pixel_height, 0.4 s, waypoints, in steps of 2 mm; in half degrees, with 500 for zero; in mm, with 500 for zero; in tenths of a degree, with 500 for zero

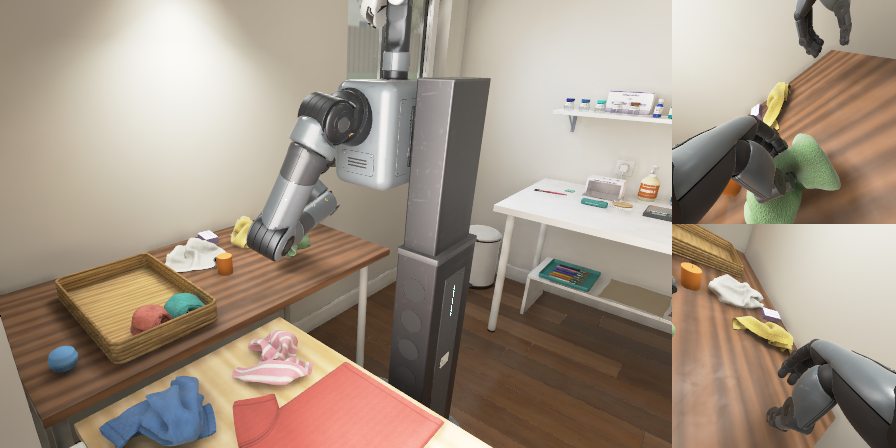R -127 507 1555, -1 100 -1, -100 0 7, 44, tips 17 17 124, 26 77 125, 6 77 124, -15 78 121. L -140 547 1301, -1 100 1, 78 2 -63, 19, tips 17 -32 123, 25 -67 124, 6 -67 124, -14 -64 122. Base. Camera 1378, 1 36 93, 100 -2 0

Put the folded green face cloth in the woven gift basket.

R300201436500500500499t499500500i500500500m500500500r500500500 L256227444500500500485t501491497i499506499m500503499r500500500 B500500500
